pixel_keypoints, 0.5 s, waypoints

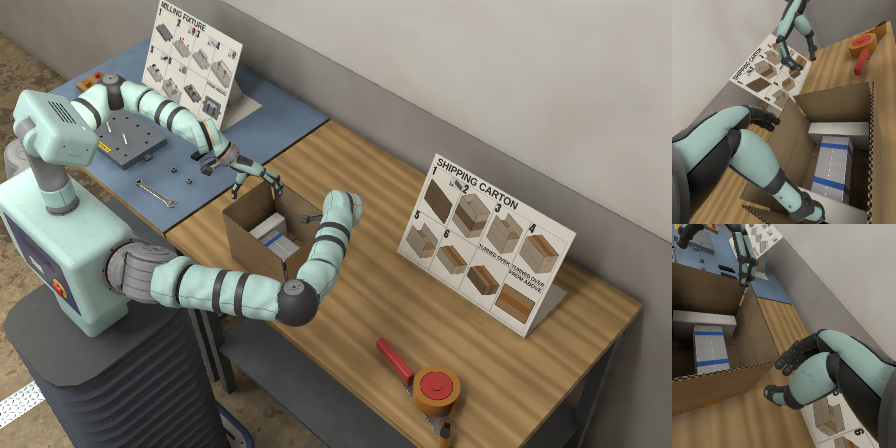R -18 8 1912, -15 65 74, 8 -74 66, 23, tips 13 23 104, 18 57 105, 4 59 105. L -200 -73 2000, 12 81 57, -99 10 6, 81, tips 13 18 99, 18 -97 99, 3 -98 101. Base. Camera 1643, -5 -68 -73

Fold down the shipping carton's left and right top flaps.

R507466505510529502500509503t500497501i500502501m500500501 L402408499393454514424471497t500500500i500500500m500500500 B500500500
